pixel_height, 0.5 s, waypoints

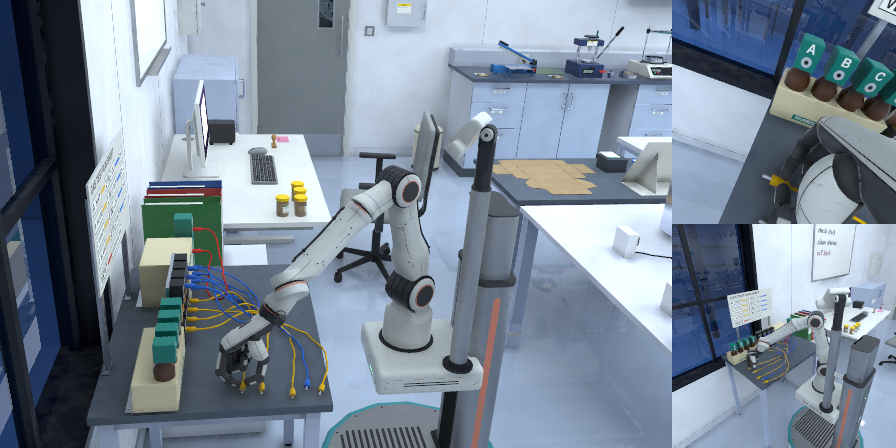R -197 1090 1428, 8 97 -24, -100 9 1, 0, tips 25 53 154, 27 79 156, 9 62 96, -14 58 85, -30 57 76. Base. Camera 1109, 2 40 92, 100 -4 0

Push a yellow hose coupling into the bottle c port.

R236368056500539502500t503521488i504480487m500501494r499502495l500502496 B500500500
